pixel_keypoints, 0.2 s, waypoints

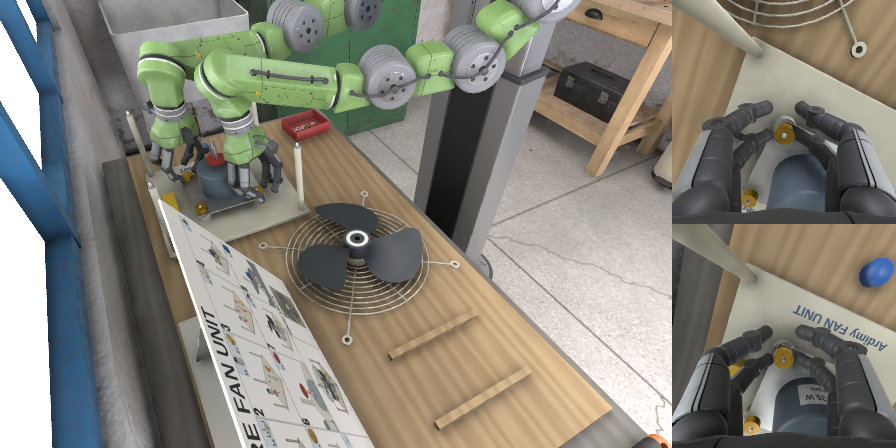R -353 -127 955, -14 64 76, 62 -54 57, 24, tips 18 -19 147, 18 20 146, -18 21 147, -18 -20 147. L -161 -74 902, 17 75 64, -62 59 -52, 23, tips 18 19 147, 18 -20 147, -18 -20 147, -18 21 147. Base. Camera 630, 1 -72 -69

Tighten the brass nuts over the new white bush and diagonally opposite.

R338352501340423499351410497t500505500i500496500m500495500r500501500 L409376499421454503431440501t500496500i500505500m500505500r500494500 B500500500
